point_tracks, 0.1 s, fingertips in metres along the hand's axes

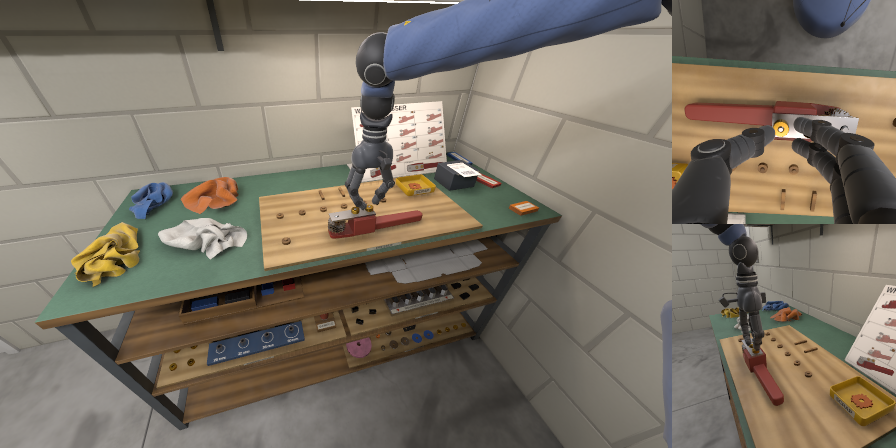R 96 -72 746, 0 80 61, -96 16 -21, 22, tips 0 -23 177, 15 22 178, -15 22 178. Camera 511, 0 -80 -60
0: (371.1, 159.6, 0.673)
1: (374.4, 197.4, 0.750)
2: (360.9, 199.4, 0.741)
3 thumb: (0.000, -0.023, 0.177)
4 index: (0.015, 0.022, 0.178)
5 middle: (-0.015, 0.022, 0.178)

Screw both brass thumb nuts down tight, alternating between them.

0: (368.8, 159.8, 0.673)
1: (371.0, 196.1, 0.756)
2: (360.4, 200.9, 0.735)
4 index: (0.015, 0.021, 0.178)
